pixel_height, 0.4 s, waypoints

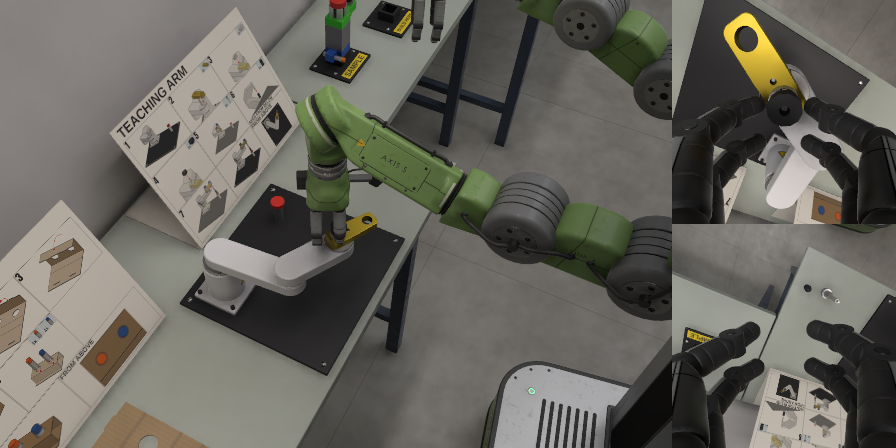R 174 842 1121, -1 100 -1, -5 -1 -100, 38, tips 18 -27 146, 18 27 147, -18 26 146, -18 -26 147. L -11 946 716, 0 100 0, 0 0 -100, 32, tips 19 24 147, 18 -24 147, -18 -24 146, -18 24 147. Base. Camera 1155, 0 80 61, 100 0 0

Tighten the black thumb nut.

R424026313500500500501i500501500m500500500r500500500 L331231210500396500499t500500500i500500500m500500500r500500500 B500500500
